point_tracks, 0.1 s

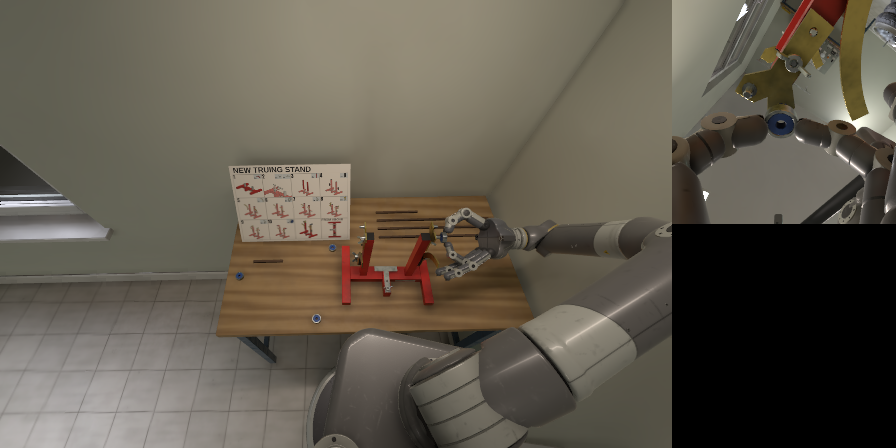R 301 40 789, -100 0 1, 0 100 -6, 21, tips 0 -26 159, 30 94 177, 0 19 161, -30 99 175. Base. Camera 981, 0 -55 -83
0: (488.9, 237.6, 0.788)
1: (444.7, 230.0, 0.790)
2: (445.1, 245.1, 0.788)
3: (0.000, -0.026, 0.159)
4: (0.030, 0.094, 0.177)
5: (0.000, 0.019, 0.161)
6: (-0.030, 0.099, 0.175)
base: (0.000, 0.000, 0.000)

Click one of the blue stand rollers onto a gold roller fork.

0: (487.6, 237.4, 0.789)
1: (443.5, 232.5, 0.792)
2: (443.8, 242.3, 0.790)
3: (0.000, -0.018, 0.154)
5: (0.000, 0.006, 0.153)
